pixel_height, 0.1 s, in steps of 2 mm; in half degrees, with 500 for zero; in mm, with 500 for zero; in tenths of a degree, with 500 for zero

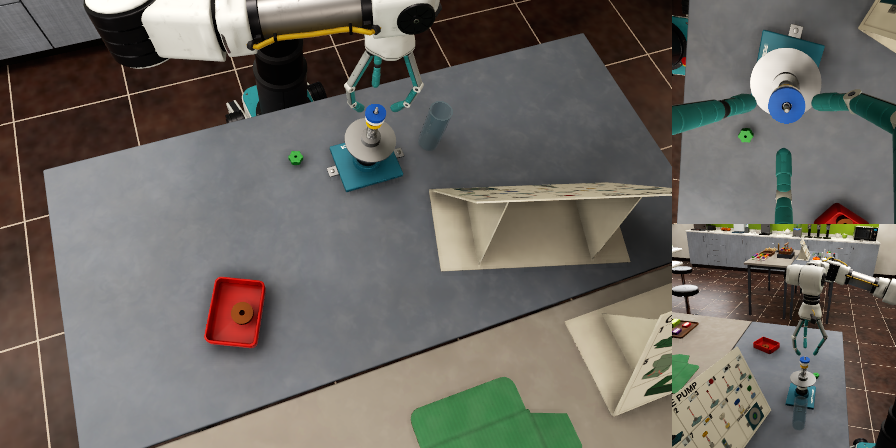R 107 731 547, 0 100 0, 4 0 -100, 57, tips 0 -35 199, 30 17 200, -31 18 200. Base. Camera 1791, 4 93 37, 100 -4 0

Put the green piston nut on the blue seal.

R358089541500500500484t500507499i490494498m510494498 B500500500
